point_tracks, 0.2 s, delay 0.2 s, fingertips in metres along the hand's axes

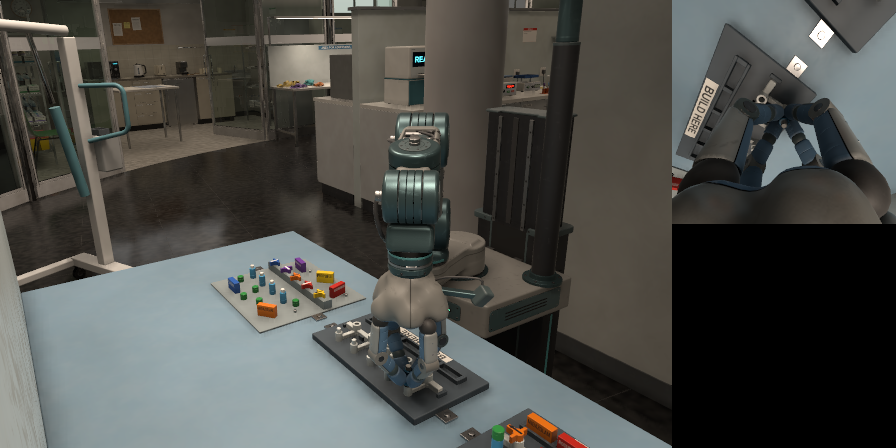R 104 212 769, 3 95 32, -91 16 -38, 8, tips 0 -13 157, 13 0 157, 0 14 157, -13 0 157. Base. Camera 502, -3 -95 -32
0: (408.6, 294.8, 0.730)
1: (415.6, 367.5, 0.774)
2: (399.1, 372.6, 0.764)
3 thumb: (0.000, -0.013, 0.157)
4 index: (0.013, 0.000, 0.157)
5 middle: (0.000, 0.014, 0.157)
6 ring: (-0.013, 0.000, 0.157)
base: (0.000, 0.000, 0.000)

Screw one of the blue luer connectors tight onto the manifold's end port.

0: (408.6, 294.8, 0.730)
1: (414.0, 371.9, 0.764)
2: (401.1, 368.2, 0.774)
3 thumb: (0.000, -0.001, 0.151)
4 index: (-0.006, 0.000, 0.146)
5 middle: (0.000, -0.006, 0.146)
6 ring: (0.005, 0.000, 0.146)
